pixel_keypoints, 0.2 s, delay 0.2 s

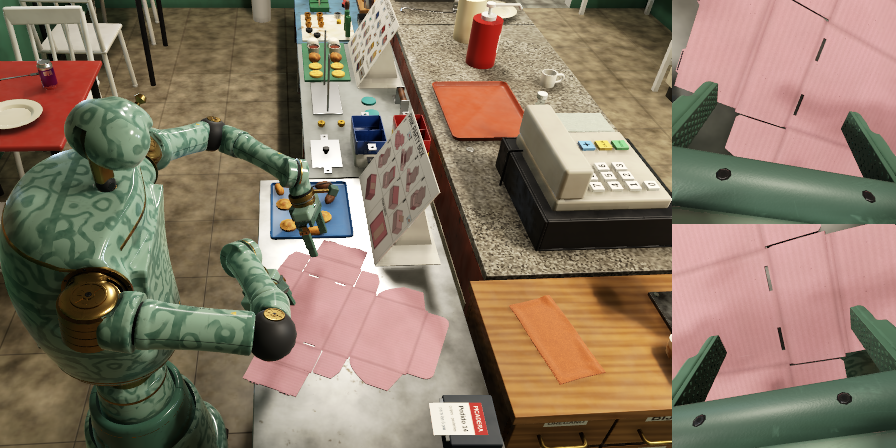R -134 230 1459, 36 74 56, -35 67 -66, 110. L -49 45 1667, 29 85 45, -19 51 -84, 110. Base. Camera 2045, 3 -75 -66

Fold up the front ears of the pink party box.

R422590500 L471475490476552492493512487
